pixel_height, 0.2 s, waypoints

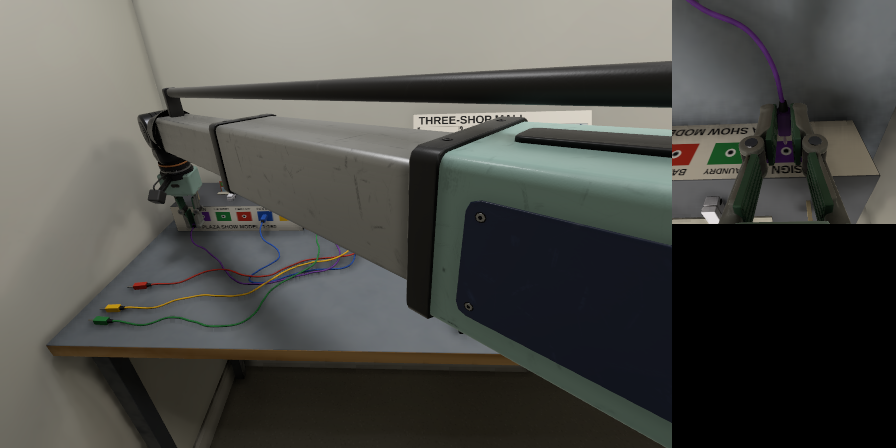R -361 365 679, 0 100 8, -100 0 4, 11. Base. Camera 421, -2 49 87, 100 3 0

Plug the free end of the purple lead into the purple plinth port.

R195218057500500500489 B500500500
